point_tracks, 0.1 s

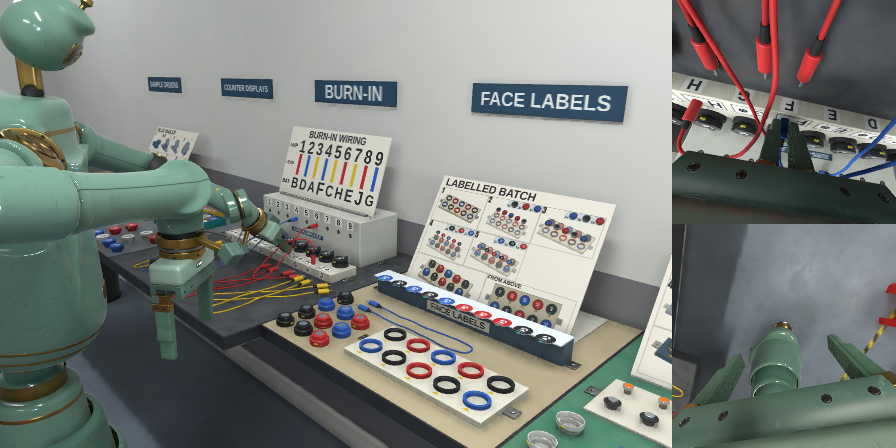R -218 157 806, 0 96 28, -20 27 -94, 110. L -141 67 1526, 53 54 65, -66 -21 72, 11. Base. Camera 528, -1 -96 -28
0: (181.8, 252.4, 0.773)
1: (206.3, 310.7, 0.868)
2: (166.3, 350.8, 0.745)
10: (257.8, 224.0, 1.448)
11: (281.4, 245.8, 1.537)
12: (287.9, 248.4, 1.515)
base: (0.000, 0.000, 0.000)

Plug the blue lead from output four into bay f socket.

0: (180.9, 252.3, 0.772)
1: (205.7, 310.5, 0.867)
2: (165.6, 350.8, 0.744)
10: (257.7, 223.3, 1.447)
11: (282.4, 245.9, 1.532)
12: (286.7, 247.6, 1.518)
